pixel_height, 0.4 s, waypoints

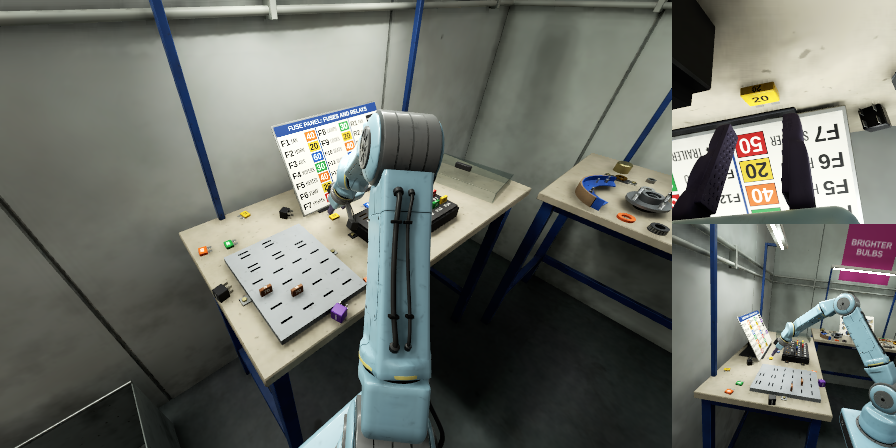R -11 518 722, -30 87 40, -80 0 -60, 38. Base. Head -38 38. Camera 562, 0 62 78, 100 0 0

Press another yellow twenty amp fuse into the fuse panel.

R330216013500501500500 B500500500
